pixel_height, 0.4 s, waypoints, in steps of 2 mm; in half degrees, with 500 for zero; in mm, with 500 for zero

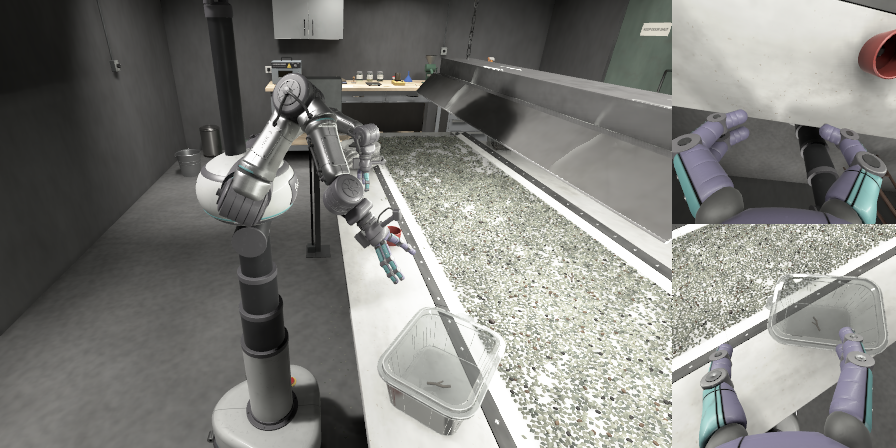R 130 389 586, 67 67 -31, -42 0 -91, 83, tips 0 -50 96, 8 49 97, -8 49 96. L 92 457 1129, 0 100 0, 15 0 -99, 55, tips 0 34 87, 8 -33 88, -8 -32 88. Camera 1492, 0 46 89, 100 -1 0

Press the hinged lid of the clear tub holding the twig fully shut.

done
